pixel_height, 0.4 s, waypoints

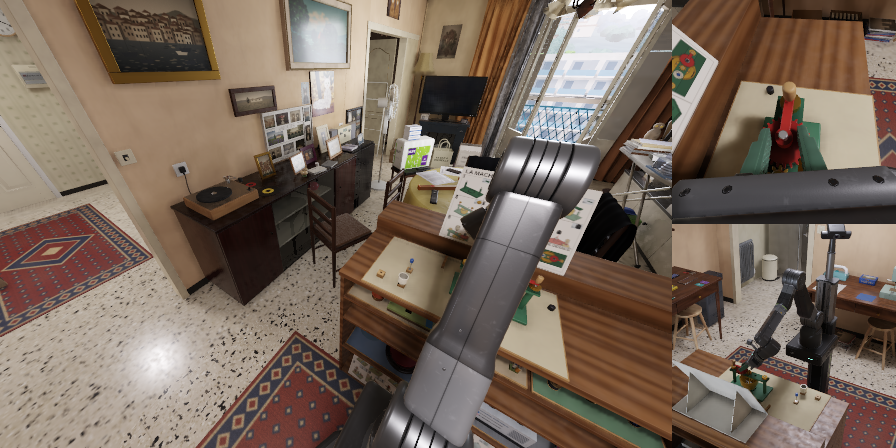R 564 542 497, 66 71 -25, -35 -1 -94, 30. Base. Camera 687, 0 57 82, 100 0 0

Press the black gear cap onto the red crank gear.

R515269165 B500500500
